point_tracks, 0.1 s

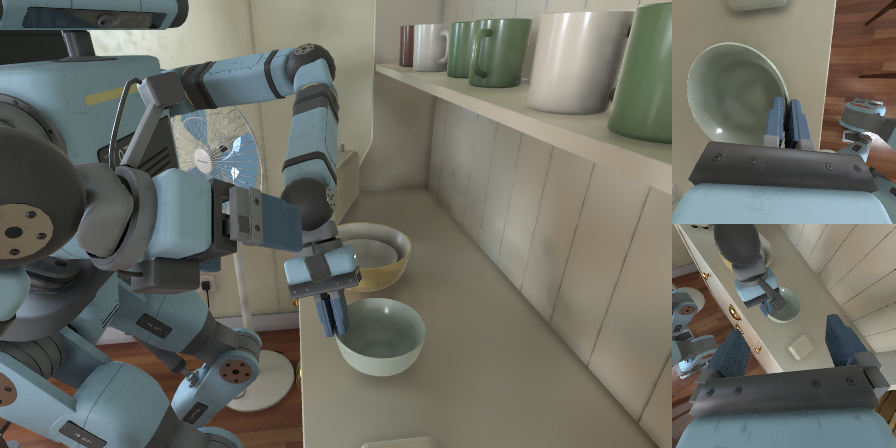R -82 15 353, 58 17 80, 81 -23 -54, 94. L 1 140 555, 24 97 1, -96 23 18, 7. Camera 453, -2 -90 -43
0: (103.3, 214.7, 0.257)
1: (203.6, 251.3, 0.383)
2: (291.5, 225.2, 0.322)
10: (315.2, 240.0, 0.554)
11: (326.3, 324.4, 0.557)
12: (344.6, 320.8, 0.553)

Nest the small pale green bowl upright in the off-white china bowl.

0: (102.6, 214.1, 0.257)
1: (203.1, 250.9, 0.384)
2: (290.9, 224.7, 0.322)
10: (312.2, 206.5, 0.550)
11: (327.4, 290.8, 0.554)
12: (341.0, 287.6, 0.551)
